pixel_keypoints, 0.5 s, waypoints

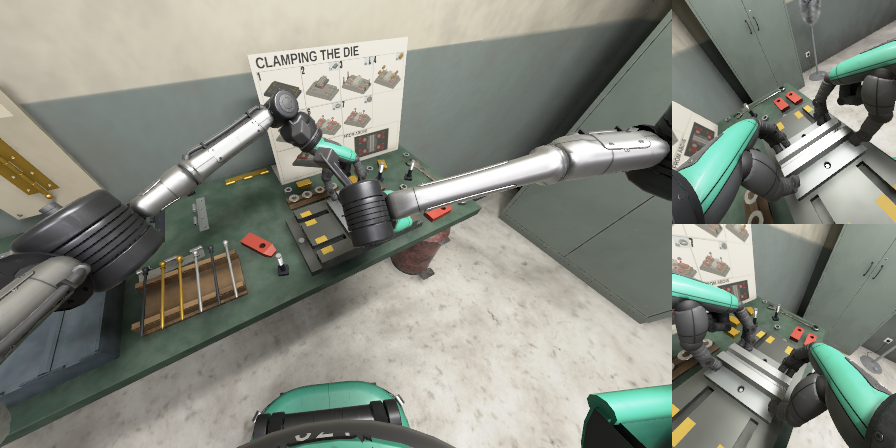R 71 -5 477, -19 36 91, 79 -49 36, 42, tips 15 17 124, 22 75 126, 6 72 125, -10 43 57, -22 41 51. L 23 -75 535, 13 82 56, -95 27 -17, 41, tips 16 -18 124, 24 -76 126, 6 -73 126, -10 -43 56, -22 -42 51. Base. Camera 427, 1 -65 -76

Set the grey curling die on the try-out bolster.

R556455502519509496544483507t500495500i501505499m500511501r500498508l500498507 L502376503493458499523447505t499510499i500496499m500492500r500502508l500501506 B500500500
